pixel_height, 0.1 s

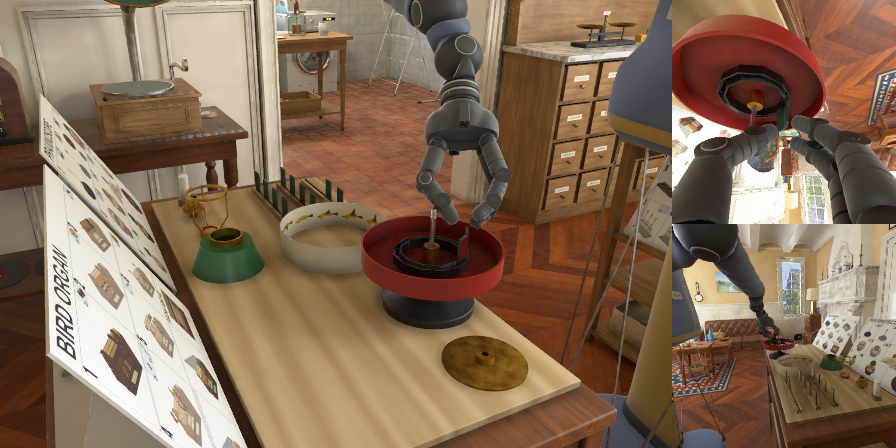R 188 329 757, -4 73 -69, 99 -4 -10, 16, tips 0 -20 176, 15 19 178, -15 19 178. Camera 493, 0 42 91, 100 0 0

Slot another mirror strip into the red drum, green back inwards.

R446196172500494500501t500500500i500499500m500499500
